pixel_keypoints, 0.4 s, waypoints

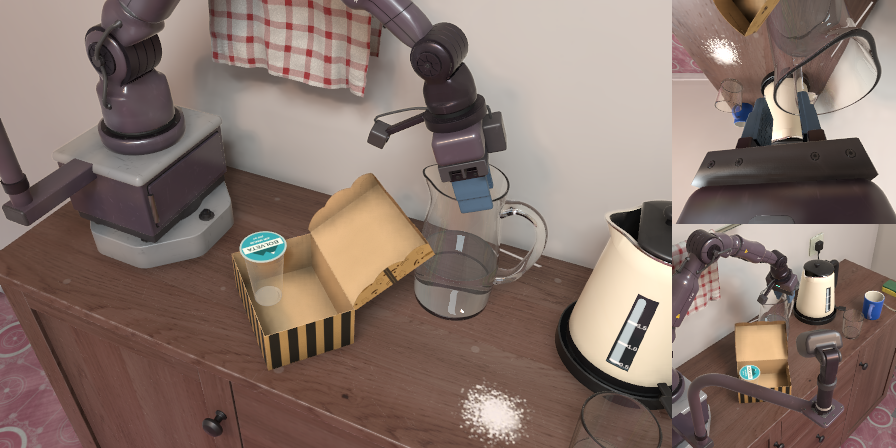R 171 -40 719, 34 78 53, 21 -61 76, 33. Camera 1442, 0 -78 -63

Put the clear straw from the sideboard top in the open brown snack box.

R673267519688422510690380521
